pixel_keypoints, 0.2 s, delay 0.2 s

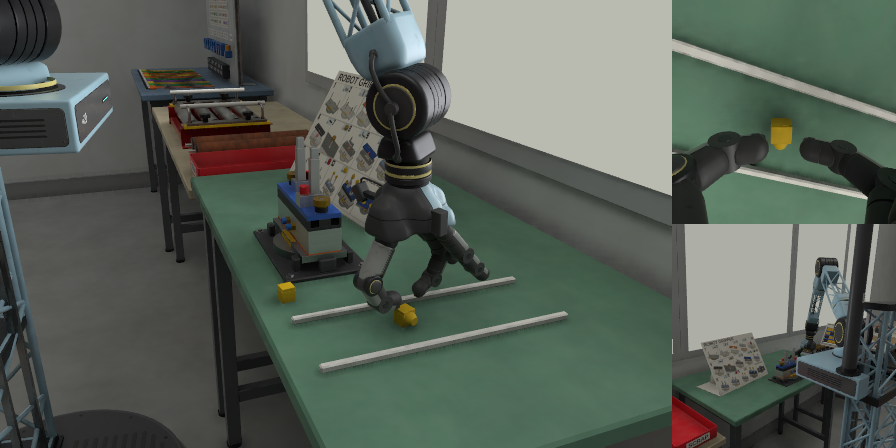R 99 105 792, 4 91 40, 80 -27 53, 27, tips 0 -26 158, 30 125 157, 0 24 160, -30 123 159. Base. Camera 423, 1 -93 -36

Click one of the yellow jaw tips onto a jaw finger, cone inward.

R568511509554635506581616509t500499500i500500500m500500500r500503497 B500500500
